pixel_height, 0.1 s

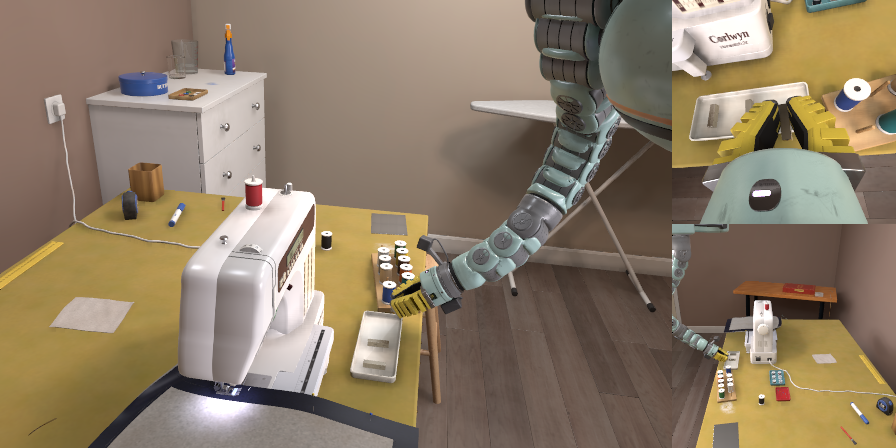R 142 576 924, -81 57 12, 16 1 99, 6. Camera 639, 1 41 91, 100 -3 0

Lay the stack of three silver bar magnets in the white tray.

R385309047500501500494
